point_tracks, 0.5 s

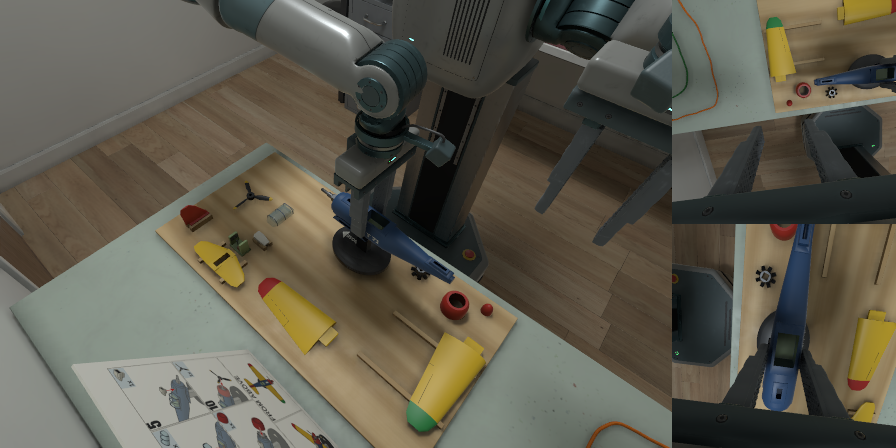R 55 -7 649, -2 61 79, -68 57 -46, 42. L 262 -9 423, -2 61 79, -74 -54 40, 54. Base. Camera 1427, 2 -62 -79
0: (374.9, 166.7, 0.555)
1: (379.1, 208.6, 0.664)
2: (355.4, 229.3, 0.635)
10: (647.2, 125.4, 0.328)
11: (542.5, 196.9, 0.438)
12: (609.6, 233.1, 0.408)
base: (0.000, 0.000, 0.000)

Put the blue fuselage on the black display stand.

0: (337.0, 178.4, 0.542)
1: (345.1, 220.9, 0.649)
2: (324.2, 239.3, 0.625)
10: (647.1, 125.3, 0.328)
11: (542.4, 196.8, 0.438)
12: (609.5, 233.0, 0.408)
